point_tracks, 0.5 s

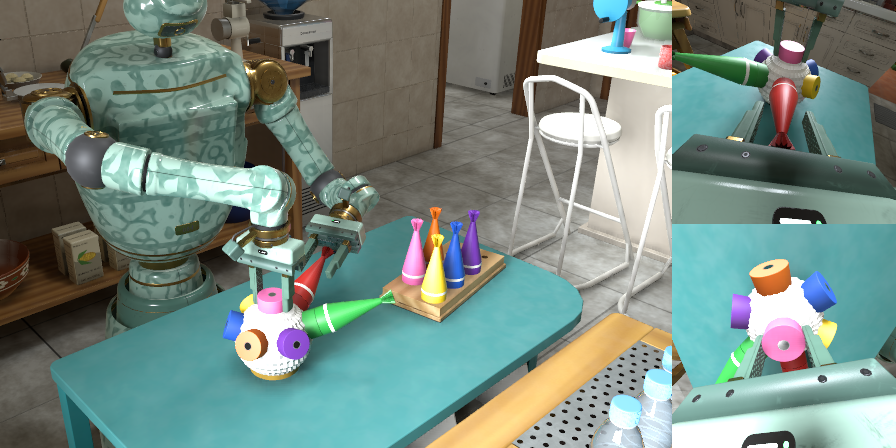R -112 134 1285, 0 90 43, -89 -20 41, 50. L -40 85 1423, -41 69 -60, -89 -18 41, 55. Base. Camera 803, 0 -91 -42
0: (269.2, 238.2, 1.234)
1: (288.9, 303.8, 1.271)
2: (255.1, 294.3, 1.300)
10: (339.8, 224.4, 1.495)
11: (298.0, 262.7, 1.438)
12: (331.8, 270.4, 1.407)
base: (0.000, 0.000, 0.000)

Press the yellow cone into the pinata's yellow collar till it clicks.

0: (269.2, 237.8, 1.232)
1: (287.1, 303.1, 1.270)
2: (256.3, 294.3, 1.297)
10: (352.6, 192.8, 1.480)
11: (313.5, 237.6, 1.442)
12: (347.6, 245.1, 1.411)
base: (0.000, 0.000, -0.001)
